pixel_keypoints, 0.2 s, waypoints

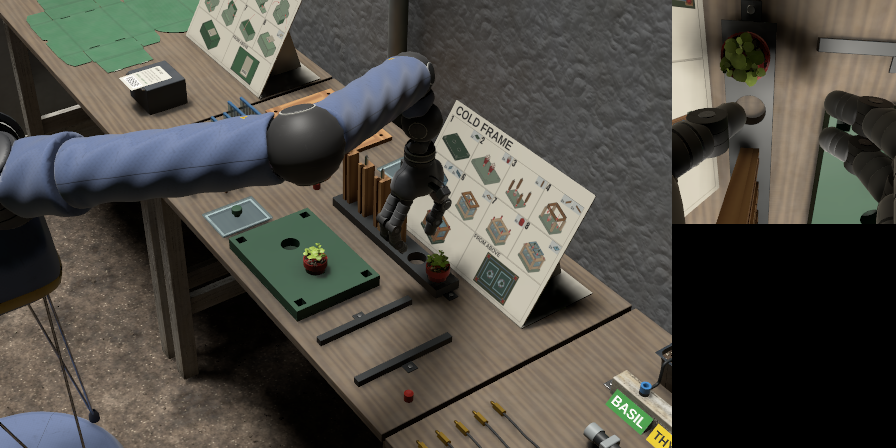R 157 19 2150, -1 80 61, -84 33 -44, 57, tips 0 -41 177, 15 39 178, -15 39 178. Base. Camera 2237, -1 -79 -61

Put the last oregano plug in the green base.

R601449503614512503581533502t500500500i500500500m500500500 B500500500
